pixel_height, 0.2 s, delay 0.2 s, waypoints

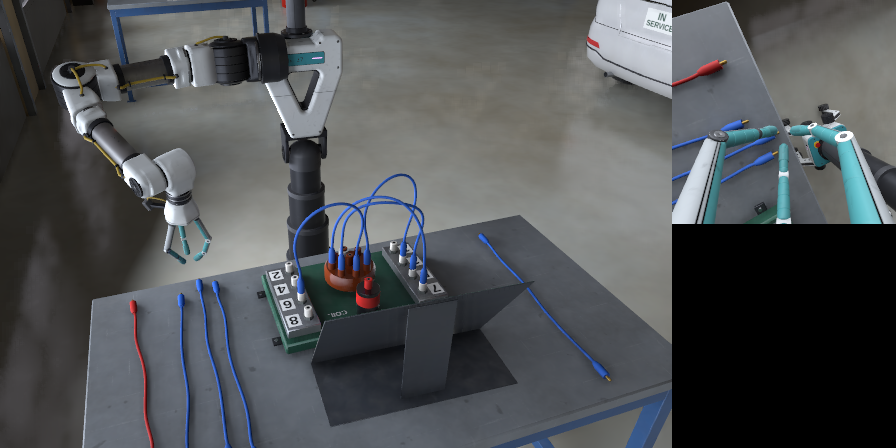R -394 849 1172, -8 98 19, 58 -11 81, 23, tips 0 -18 199, 15 9 199, -16 9 199. Base. Camera 935, 0 54 84, 100 1 0

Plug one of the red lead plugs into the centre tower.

R188255087500500500501t500500500i500500500m500500500 B510387502
